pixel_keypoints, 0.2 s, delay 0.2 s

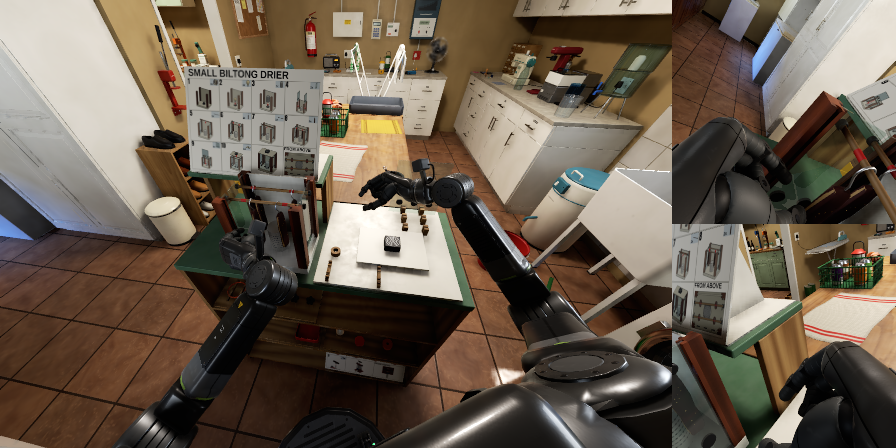R 81 -68 626, -77 48 43, -14 -78 62, 23, tips 15 20 124, 15 73 125, 6 44 74, -10 40 66, -21 39 60. L -228 19 580, -4 -41 91, 100 -4 2, 11, tips 15 -28 125, 15 -65 126, 6 -44 74, -10 -40 66, -22 -39 60. Base. Head -20 42. Camera 576, 0 -74 -67

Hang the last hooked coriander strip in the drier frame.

R566426499529469504526456495t500500500i500500500m500500500r500500499l500500500 L378549414415516437399513439t500500500i500499500m500500500r500500500l501500499 B500500500 E501500
